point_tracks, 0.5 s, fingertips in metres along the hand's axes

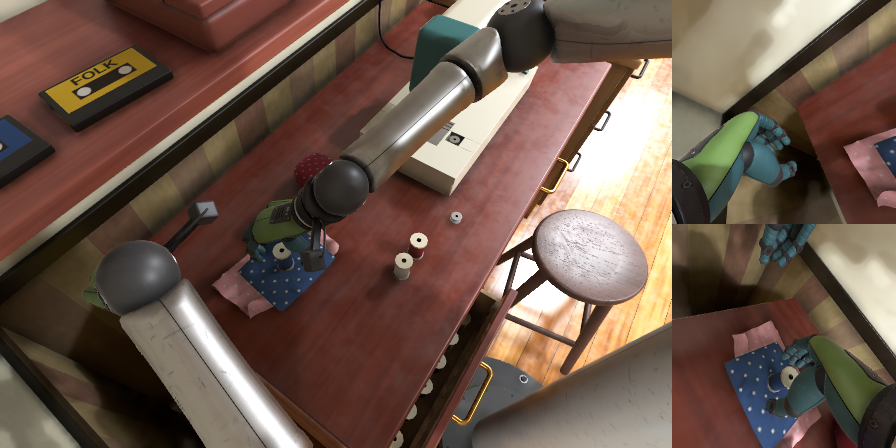R -95 59 698, 2 55 83, -99 -13 11, 66, tips 15 6 125, 21 87 126, 4 87 126, -12 88 122, -27 90 109. L -266 105 585, 2 55 83, 85 43 -30, 27, tips 15 -26 124, 21 -68 125, 4 -68 126, -12 -67 122, -27 -70 109. Camera 648, -2 -55 -83
0: (269.9, 217.7, 0.598)
1: (304.6, 260.1, 0.693)
2: (256.6, 253.2, 0.702)
3 thumb: (0.015, 0.006, 0.125)
4 index: (0.021, 0.087, 0.126)
5 middle: (0.004, 0.087, 0.126)
6 ring: (-0.012, 0.088, 0.122)
7 little: (-0.027, 0.090, 0.109)
10: (113.4, 254.9, 0.485)
11: (164.3, 302.8, 0.578)
12: (141.4, 287.4, 0.592)
13 thumb: (0.015, -0.026, 0.124)
14 index: (0.021, -0.068, 0.125)
15 middle: (0.004, -0.068, 0.126)
16 ring: (-0.012, -0.067, 0.122)
17 little: (-0.027, -0.070, 0.109)

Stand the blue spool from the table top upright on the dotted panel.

0: (268.6, 212.9, 0.587)
1: (304.2, 256.7, 0.682)
2: (255.1, 249.7, 0.692)
10: (113.3, 254.9, 0.485)
11: (164.3, 302.9, 0.578)
12: (141.3, 287.4, 0.592)
13 thumb: (0.015, -0.026, 0.125)
14 index: (0.021, -0.068, 0.126)
15 middle: (0.004, -0.068, 0.125)
16 ring: (-0.012, -0.068, 0.122)
